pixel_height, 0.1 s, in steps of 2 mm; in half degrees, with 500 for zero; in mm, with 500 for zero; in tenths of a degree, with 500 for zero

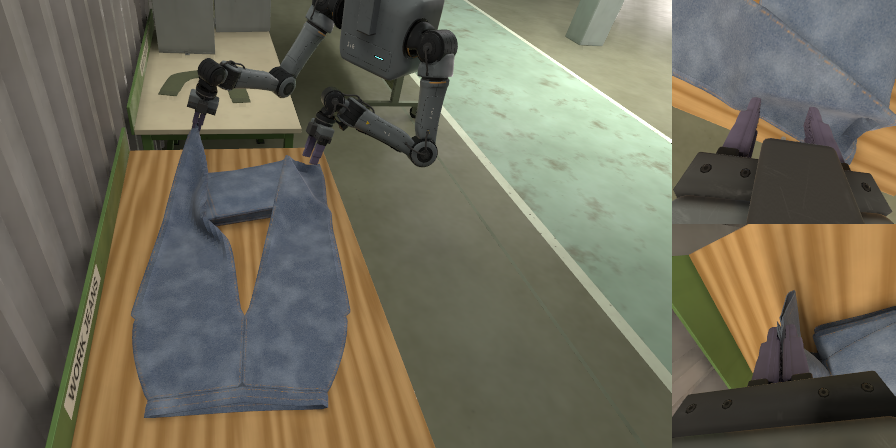R -394 826 1452, -29 96 -4, 95 30 11, 7. L 11 843 1354, -26 93 -26, -41 13 90, 53. Base. Camera 1810, 7 64 77, 99 -12 0

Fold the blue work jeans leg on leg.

R196125493500500503498 L312162484498484500500 B500500500
